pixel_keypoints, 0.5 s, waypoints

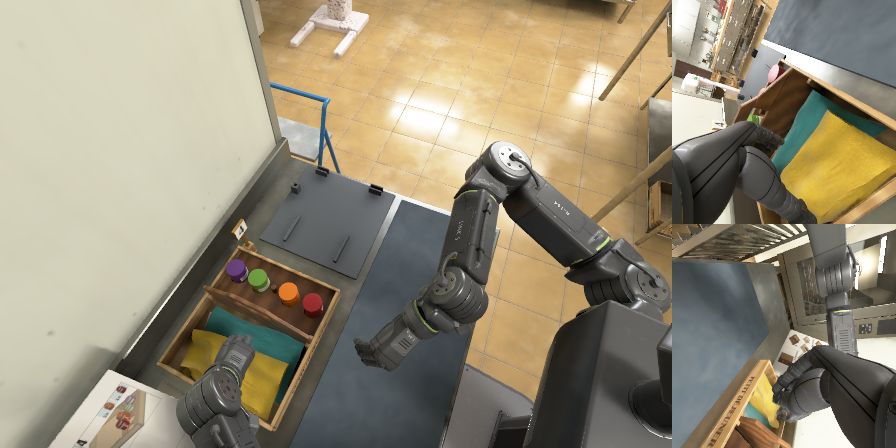R 62 228 638, -50 22 83, -47 74 -48, 0, tips 12 36 104, 18 45 106, 3 42 105, -10 43 102, -23 45 92. L -203 295 710, -36 52 78, -36 69 -62, 81, tips 13 11 103, 18 -88 105, 3 -90 105, -10 -90 102, -23 -88 86. Base. Camera 857, -3 -52 -85

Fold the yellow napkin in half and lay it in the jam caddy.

R585679506543660510535685500t500489501i500509500m500511500r500511500l500511500 L406686453384742462411670462t500499500i500498499m500500500r500500500l500500500 B500500500
